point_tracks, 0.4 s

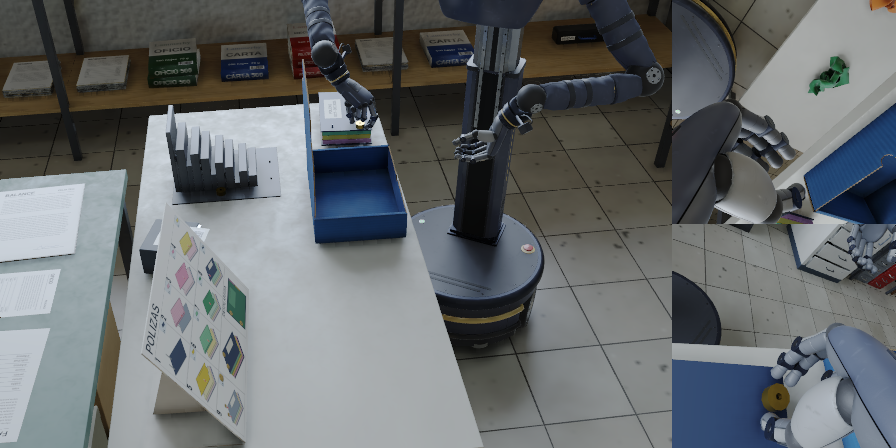R 69 -293 2267, 0 78 62, 89 28 -35, 33, tips 15 23 124, 24 70 126, 6 71 125, -10 41 66, -21 39 59. L 319 -196 2060, -97 12 21, -23 -78 -59, 24, tips 15 -28 124, 21 -66 125, 4 -66 125, -12 -67 122, -28 -69 109. Base. Camera 2046, -2 -78 -62
0: (360.0, 83.2, 2.192)
1: (350.9, 118.5, 2.277)
2: (367.7, 122.9, 2.258)
3: (0.015, 0.023, 0.124)
4: (0.024, 0.070, 0.126)
5: (0.006, 0.071, 0.125)
6: (-0.010, 0.041, 0.066)
7: (-0.021, 0.039, 0.059)
10: (504.8, 141.0, 2.035)
11: (456.8, 140.7, 2.047)
12: (459.0, 154.7, 2.072)
13: (0.015, -0.028, 0.124)
14: (0.021, -0.066, 0.125)
15: (0.004, -0.066, 0.125)
16: (-0.012, -0.067, 0.122)
17: (-0.028, -0.069, 0.109)
base: (0.000, 0.000, 0.000)

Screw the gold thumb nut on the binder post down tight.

0: (359.7, 83.2, 2.192)
1: (352.5, 121.3, 2.264)
2: (366.4, 120.0, 2.268)
3: (0.015, 0.029, 0.124)
4: (0.024, 0.060, 0.125)
5: (0.006, 0.064, 0.125)
10: (504.8, 141.0, 2.035)
11: (456.8, 140.6, 2.047)
12: (459.0, 154.7, 2.072)
13: (0.015, -0.027, 0.124)
